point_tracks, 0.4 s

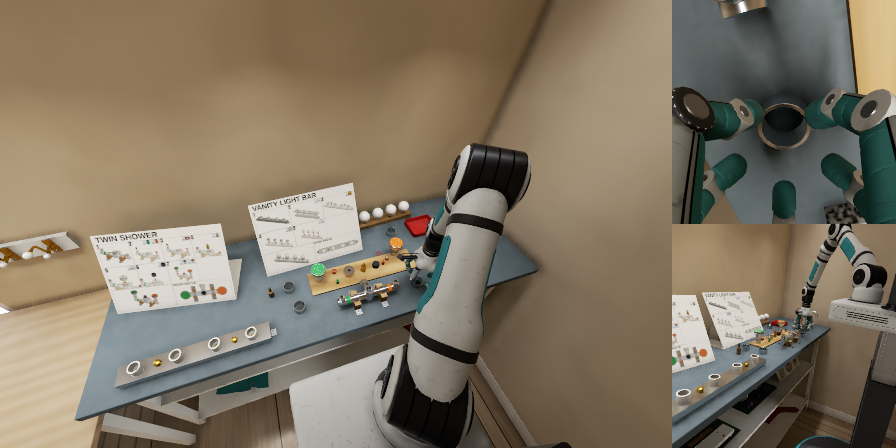R 323 195 985, -1 69 72, 78 -45 44, 56, tips 0 -36 147, 34 -11 146, 21 29 147, -21 29 147, -34 -11 146. Base. Camera 911, 0 -69 -72
0: (427.8, 255.1, 0.898)
1: (413.0, 279.4, 0.968)
2: (425.6, 268.9, 1.001)
3: (0.000, -0.036, 0.147)
4: (0.034, -0.011, 0.146)
5: (0.021, 0.029, 0.147)
6: (-0.021, 0.029, 0.147)
7: (-0.034, -0.011, 0.146)
base: (0.000, 0.000, 0.000)

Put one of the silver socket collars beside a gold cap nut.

0: (427.1, 255.9, 0.901)
1: (412.5, 280.1, 0.971)
2: (425.2, 269.5, 1.004)
